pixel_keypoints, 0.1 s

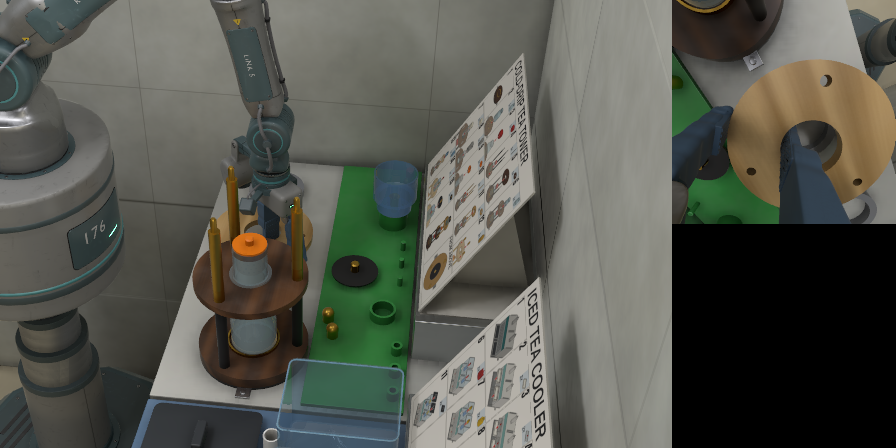R -114 36 1787, -2 78 63, -65 -49 58, 60. Base. Camera 1213, 2 -78 -63

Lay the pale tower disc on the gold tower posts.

R435411479448507482424479479 B500500500
